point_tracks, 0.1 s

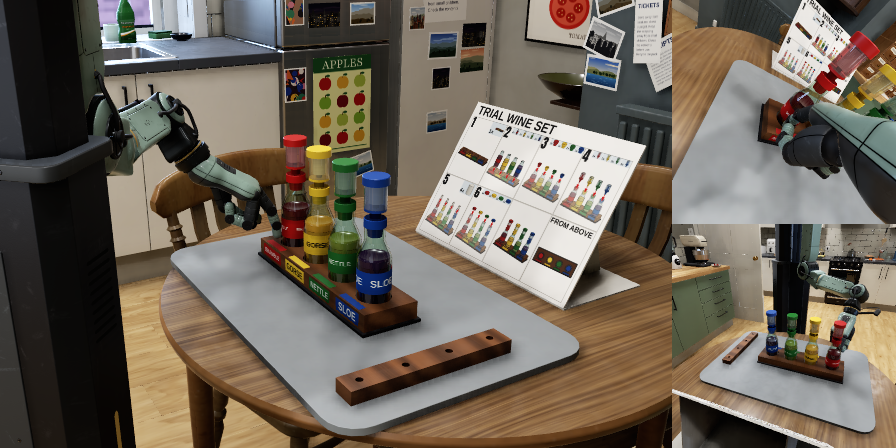R -182 24 1386, 0 94 35, 99 -4 12, 0, tips 41 93 114, 37 131 145, 7 48 78, -13 45 71. Base. Camera 576, 0 -94 -35
0: (233.6, 173.7, 1.344)
1: (231.0, 236.5, 1.385)
2: (241.9, 236.0, 1.387)
3: (0.041, 0.093, 0.114)
4: (0.037, 0.131, 0.145)
5: (0.007, 0.048, 0.078)
6: (-0.013, 0.045, 0.071)
base: (0.000, 0.000, 0.000)

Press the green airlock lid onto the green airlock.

0: (231.4, 173.3, 1.343)
1: (228.9, 236.1, 1.384)
2: (239.9, 235.6, 1.386)
3: (0.042, 0.094, 0.114)
4: (0.037, 0.132, 0.145)
5: (0.007, 0.048, 0.077)
